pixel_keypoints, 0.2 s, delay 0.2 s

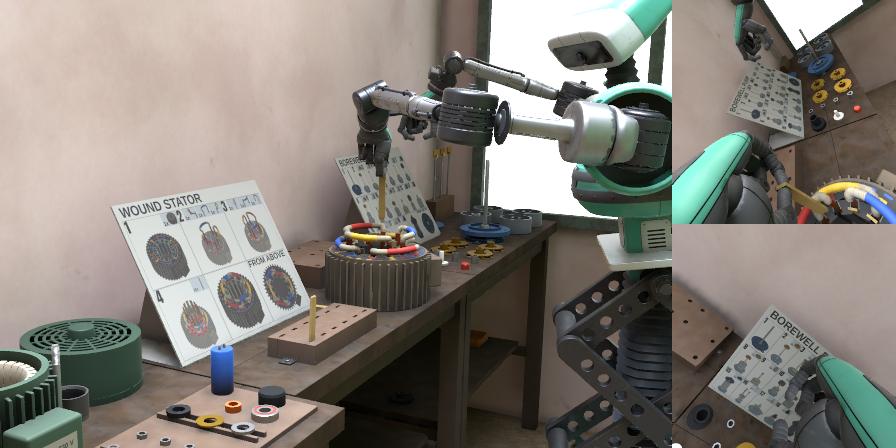R 222 -218 2184, 10 99 13, -88 3 47, 12, tips 18 28 107, 17 67 107, 7 43 74, -10 40 65, -22 39 59. L 101 -102 1838, 0 96 29, -12 29 -95, 0, tips 17 -37 106, 20 -52 108, 7 -45 64, -10 -42 58, -22 -41 52. Base. Camera 1250, 1 -98 -18

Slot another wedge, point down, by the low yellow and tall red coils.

R578308500589375499576377501t500500500i500500500m500500500r500500500l500500500 L545381505543463503544457507t500496499i501504498m500500500r500500500l501501501 B500500500
